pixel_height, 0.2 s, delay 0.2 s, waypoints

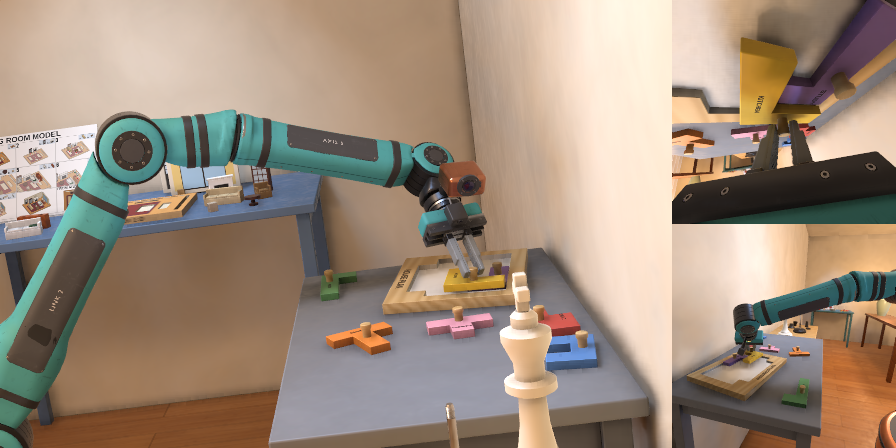R 174 492 1819, 21 71 -67, 95 0 30, 17. Camera 551, -3 20 98, 99 14 0

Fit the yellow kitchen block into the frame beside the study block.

R472274048499500500484
